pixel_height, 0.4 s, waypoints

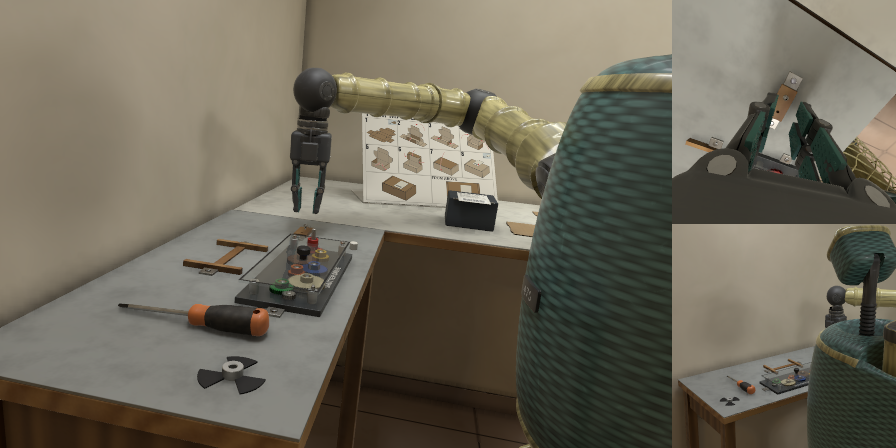R -42 223 1029, 0 100 0, 100 0 -2, 27. Base. Camera 293, 2 25 97, 100 -9 0

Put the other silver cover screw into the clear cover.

R306207058500500500492
